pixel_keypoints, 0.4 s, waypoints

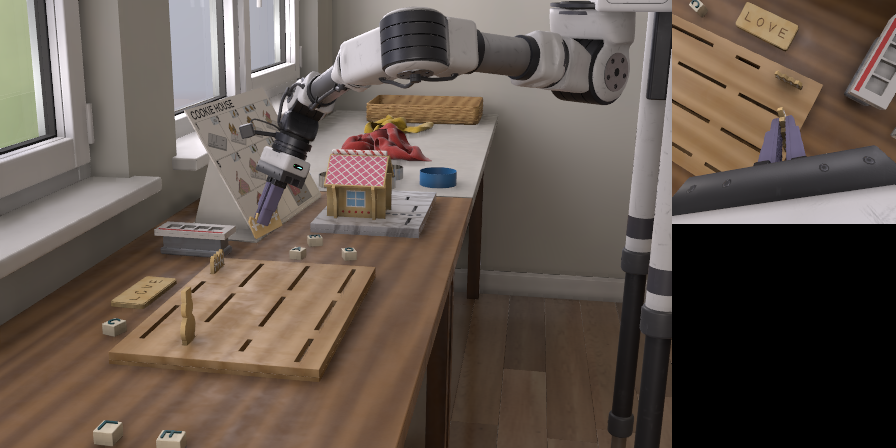R -131 -12 1600, -37 93 5, -46 -23 86, 7. Base. Camera 511, 0 -97 -26

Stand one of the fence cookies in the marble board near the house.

R479379520458473532458466536 B500500500
